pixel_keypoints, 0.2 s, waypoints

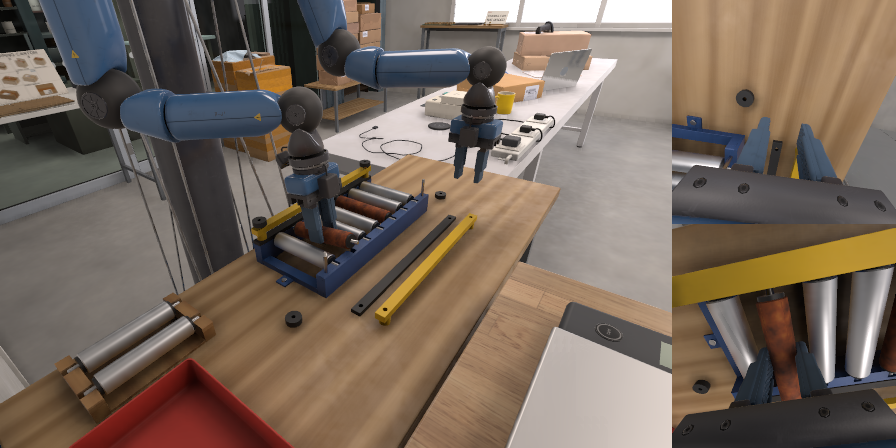R -24 14 703, 16 89 42, 62 -42 66, 30. L 299 -113 836, 4 86 52, 78 30 -55, 34. Base. Camera 435, -4 -85 -52

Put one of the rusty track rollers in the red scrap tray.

R480382443484485454498473446 L639345499642428499619420499 B500500500
